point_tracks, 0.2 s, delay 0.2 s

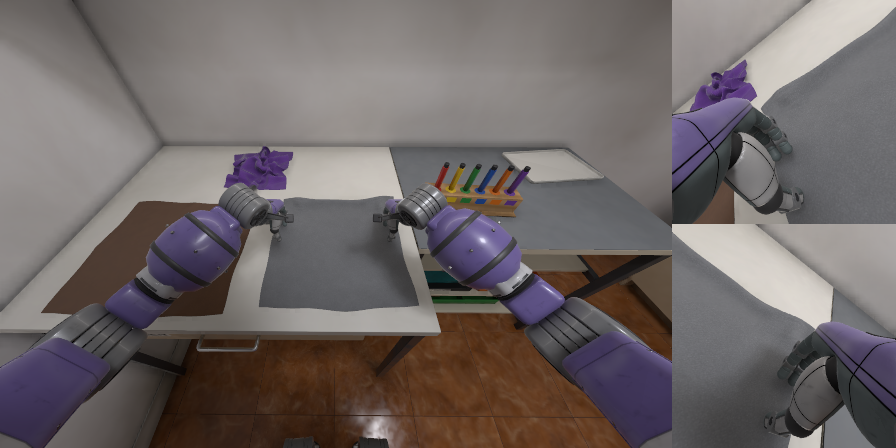R 154 17 650, 0 66 75, 2 -75 66, 40, tips 15 19 125, 21 74 125, 4 74 125, -12 75 122. L -162 17 649, -1 66 75, -1 75 -66, 40, tips 15 -19 124, 23 -74 125, 6 -74 125, -10 -40 66. Base. Head 0 49. Camera 1328, 0 -66 -75
0: (396.4, 198.0, 0.560)
1: (389.4, 237.0, 0.631)
2: (386.5, 221.0, 0.670)
3: (0.015, 0.019, 0.125)
4: (0.021, 0.074, 0.125)
5: (0.004, 0.074, 0.125)
6: (-0.012, 0.075, 0.122)
10: (270.3, 197.8, 0.559)
11: (277.2, 236.9, 0.629)
12: (280.8, 221.0, 0.668)
13: (0.015, -0.019, 0.124)
14: (0.023, -0.074, 0.125)
15: (0.006, -0.074, 0.125)
16: (-0.010, -0.040, 0.066)
base: (0.000, 0.000, 0.000)
head: (0.002, 0.850)

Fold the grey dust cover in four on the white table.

0: (395.4, 203.0, 0.567)
1: (388.6, 241.1, 0.637)
2: (385.8, 225.1, 0.676)
10: (270.6, 202.9, 0.565)
11: (277.4, 241.2, 0.635)
12: (281.0, 225.1, 0.675)
